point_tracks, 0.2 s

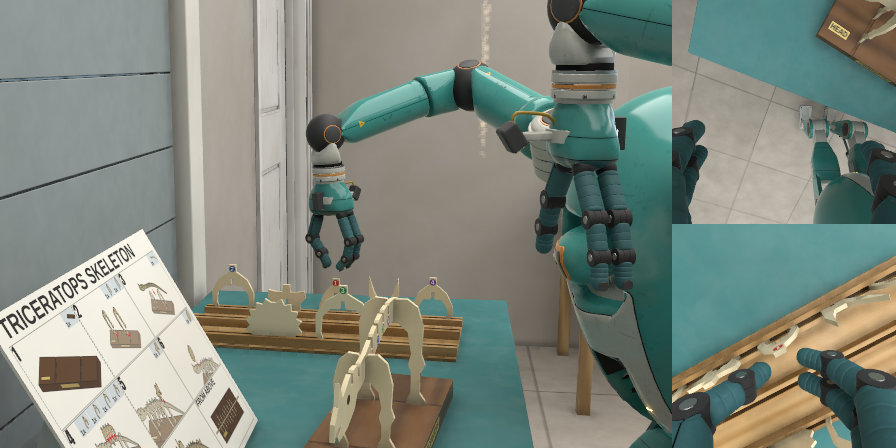R -2 67 1649, 7 98 16, 81 4 -59, 21, tips 0 -20 145, 12 19 146, -12 19 146. L 231 30 860, 0 98 19, -18 -19 97, 126, tips 0 75 145, 12 -74 147, -12 -74 147. Base. Camera 485, 0 -98 -18
0: (329.3, 195.3, 1.629)
1: (325.1, 258.8, 1.661)
2: (343.1, 260.2, 1.637)
3: (0.000, -0.020, 0.145)
4: (0.012, 0.019, 0.146)
5: (-0.012, 0.019, 0.146)
10: (580.5, 129.5, 0.837)
11: (543.8, 238.6, 0.931)
12: (610.7, 272.4, 0.790)
13: (0.000, 0.075, 0.145)
14: (0.012, -0.074, 0.147)
15: (-0.012, -0.074, 0.147)
base: (0.000, 0.000, 0.000)

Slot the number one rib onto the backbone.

0: (329.7, 201.7, 1.632)
1: (325.0, 264.8, 1.665)
2: (342.9, 266.5, 1.640)
3: (0.000, -0.019, 0.145)
4: (0.012, 0.018, 0.146)
10: (580.5, 129.6, 0.837)
11: (543.9, 238.8, 0.931)
12: (610.8, 272.5, 0.789)
